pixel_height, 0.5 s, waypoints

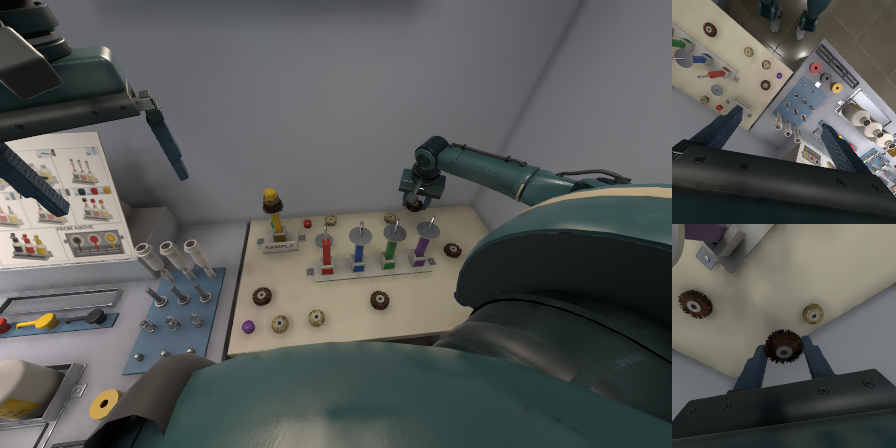R 240 507 557, 9 97 24, -94 0 33, 48. L -242 173 223, 0 100 0, -85 0 -52, 110. Base. Head -31 47. Camera 622, 0 73 68, 100 0 0

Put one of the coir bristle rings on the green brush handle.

R404199244500544501488 L121183448 B500500500
